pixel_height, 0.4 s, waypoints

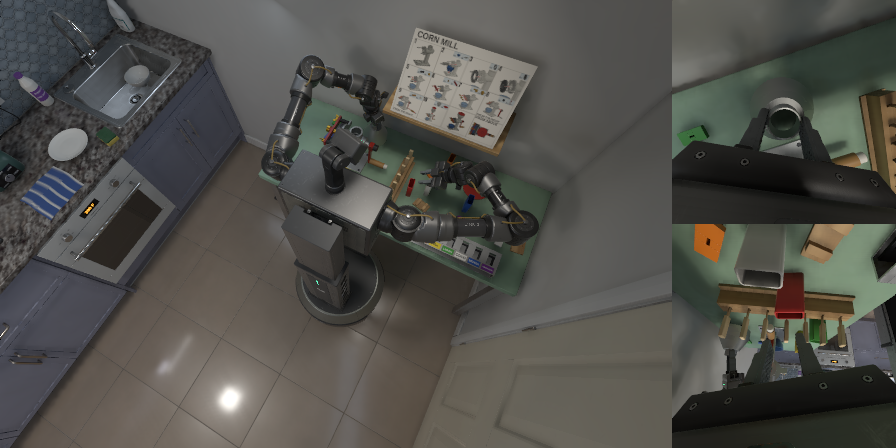R 316 1333 762, -62 71 33, -25 22 -94, 32. L 131 1365 1080, 19 98 11, 51 0 -86, 43. Base. Camera 1489, -4 92 38, 100 5 0

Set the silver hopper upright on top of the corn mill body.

R421176157500501502500 L377123151470489464490 B500500500
